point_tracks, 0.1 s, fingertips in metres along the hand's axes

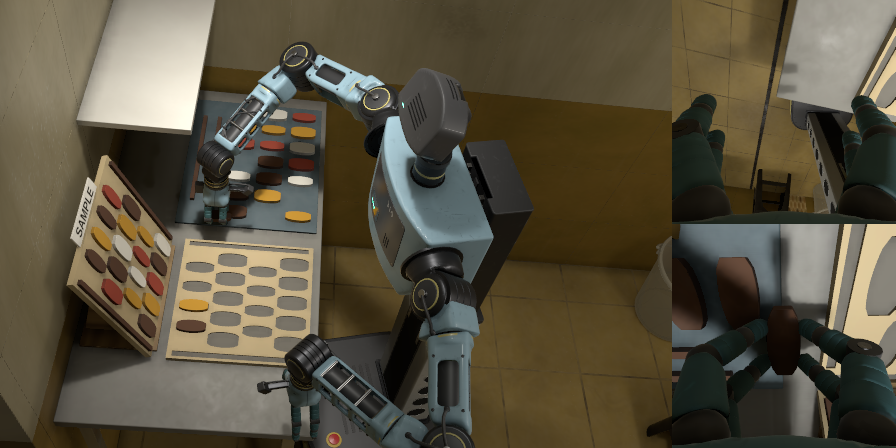R -309 -26 1918, -11 58 81, -2 81 -58, 23, tips 19 -20 131, 19 19 131, -19 20 131, -19 -20 131. L -76 374 1526, -12 58 81, -20 -81 56, 112, tips 19 66 131, 19 -66 131, -19 -66 131, -19 66 131. Base. Camera 1628, 11 -58 -81
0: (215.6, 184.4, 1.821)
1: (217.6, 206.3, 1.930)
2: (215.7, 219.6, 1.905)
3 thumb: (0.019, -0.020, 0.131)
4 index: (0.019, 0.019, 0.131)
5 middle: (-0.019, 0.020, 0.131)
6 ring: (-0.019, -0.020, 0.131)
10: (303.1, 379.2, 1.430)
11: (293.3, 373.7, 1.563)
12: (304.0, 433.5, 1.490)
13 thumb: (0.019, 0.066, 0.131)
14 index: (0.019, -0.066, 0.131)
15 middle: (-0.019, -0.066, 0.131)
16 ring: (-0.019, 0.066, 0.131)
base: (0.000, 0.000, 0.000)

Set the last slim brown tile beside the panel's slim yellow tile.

0: (207.5, 206.5, 1.778)
1: (209.5, 230.2, 1.883)
2: (208.1, 239.3, 1.866)
3 thumb: (0.019, -0.015, 0.129)
4 index: (0.019, 0.009, 0.128)
5 middle: (-0.019, 0.010, 0.128)
6 ring: (-0.019, -0.009, 0.128)
10: (303.1, 379.4, 1.430)
11: (293.3, 373.8, 1.563)
12: (304.0, 433.6, 1.490)
